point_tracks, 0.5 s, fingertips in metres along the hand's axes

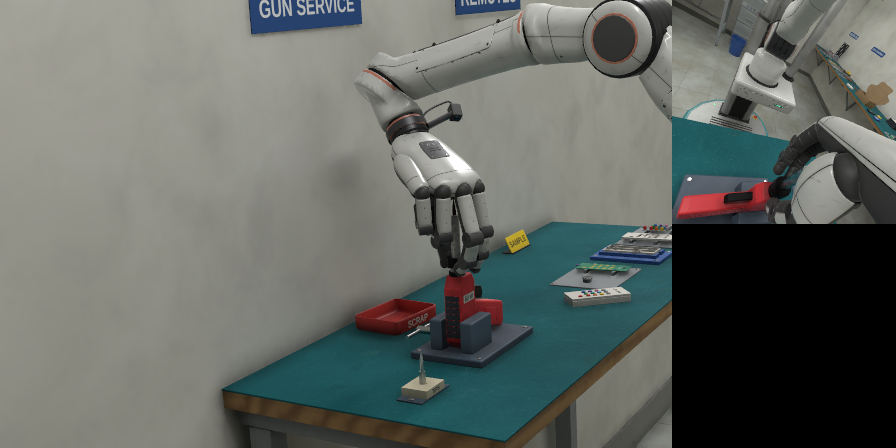R 181 51 1593, 8 98 20, 46 14 -88, 34, tips 22 39 177, 34 94 178, 9 94 178, -14 57 94, -30 55 85. Base. Camera 1305, -7 -98 -20
0: (450.8, 178.0, 1.569)
1: (445.8, 254.1, 1.616)
2: (465.8, 260.0, 1.569)
3 thumb: (0.022, 0.039, 0.177)
4 index: (0.034, 0.094, 0.178)
5 middle: (0.009, 0.094, 0.178)
6 ring: (-0.014, 0.057, 0.094)
7 little: (-0.030, 0.055, 0.085)
base: (0.000, 0.000, 0.000)

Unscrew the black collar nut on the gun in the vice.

0: (450.9, 177.6, 1.569)
1: (447.3, 254.4, 1.611)
2: (463.7, 259.2, 1.573)
3 thumb: (0.021, 0.044, 0.177)
4 index: (0.034, 0.090, 0.178)
5 middle: (0.009, 0.088, 0.178)
